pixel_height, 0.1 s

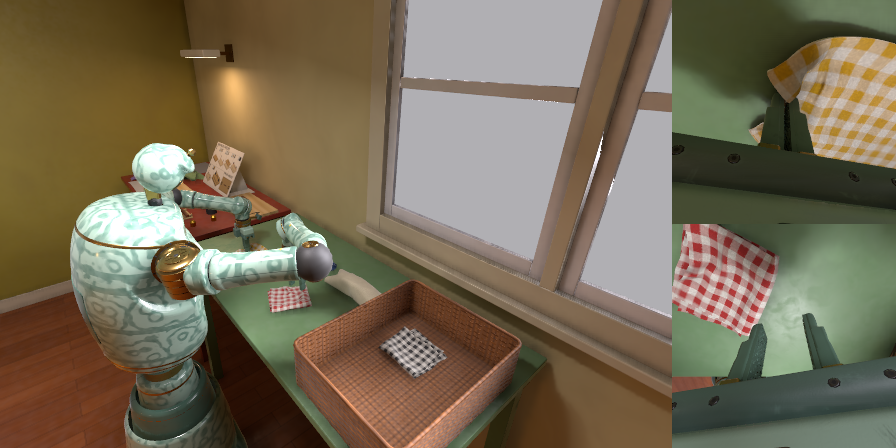R -131 691 998, 4 100 2, 78 -2 -62, 39. L -408 806 1437, 2 100 -3, 59 -4 -81, 3. Base. Camera 819, 0 43 90, 100 0 0

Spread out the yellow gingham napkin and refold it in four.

R296283128 L246247022502500502502
